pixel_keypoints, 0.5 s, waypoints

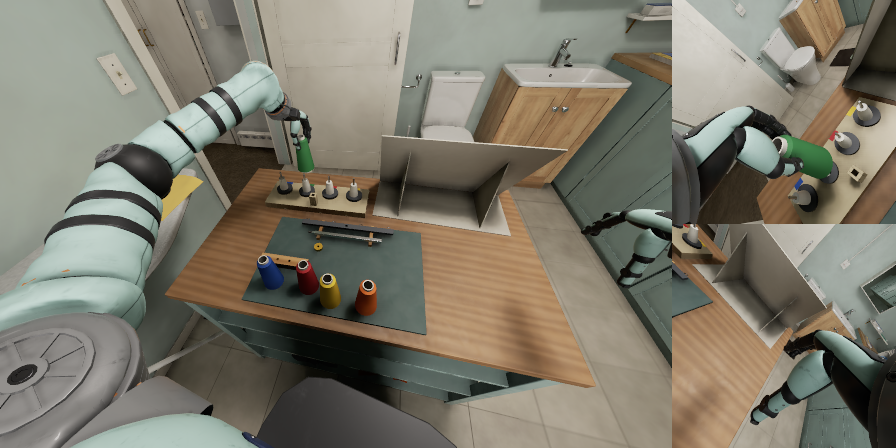R 440 48 364, 5 66 75, 21 -74 64, 81, tips 13 -10 103, 18 89 104, 3 90 105. L -98 -236 651, 6 67 74, -41 69 -60, 30, tips 13 -19 104, 18 -61 105, 4 -62 105. Base. Camera 558, -5 -67 -74

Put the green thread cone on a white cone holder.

R849460500t500500500 L454323570459389570465380554t500487497i500509498m500505499 B500500500
